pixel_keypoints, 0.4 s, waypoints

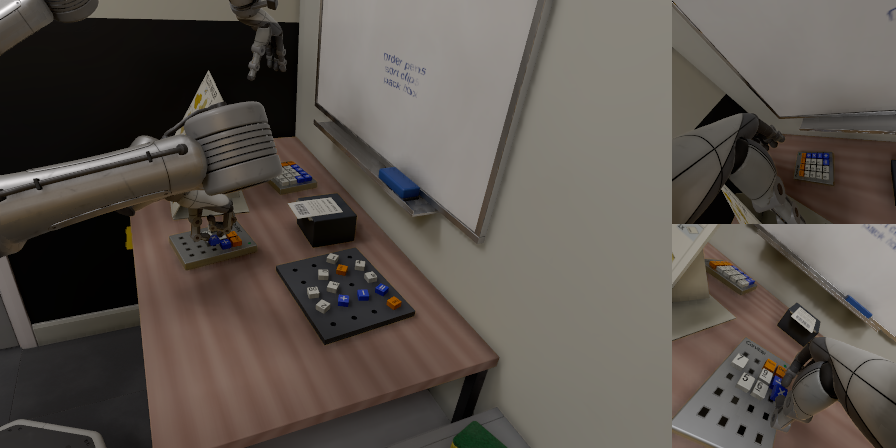R -266 29 1014, -6 85 53, 88 -21 42, 5, tips 17 35 122, 19 66 124, 7 47 72, -11 45 64. L -161 -364 1101, -8 85 51, -38 45 -81, 104, tips 9 10 133, 25 -112 135, 6 -113 135, -11 -113 131. Base. Camera 1379, 8 -86 -51

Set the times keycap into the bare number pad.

R374455508374528509382526506t501505499i500497499m500501499r500500500 L431188500418277500444263500 B500500500
